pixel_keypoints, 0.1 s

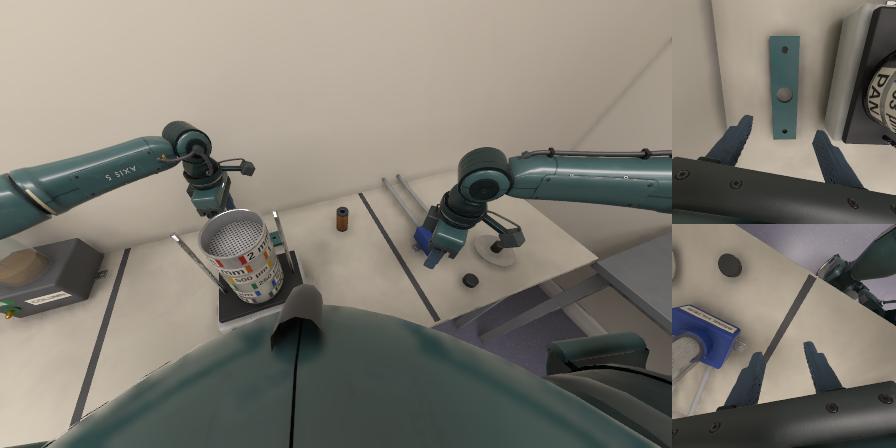R 210 63 482, 0 64 77, -49 67 -56, 46. L -269 -10 562, 0 66 75, 15 74 -65, 72. Base. Head -7 50. Camera 551, 0 -64 -76

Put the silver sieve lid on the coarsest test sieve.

R639482553616520542610552546 L386451554405523552403485542 B500500500 E500500
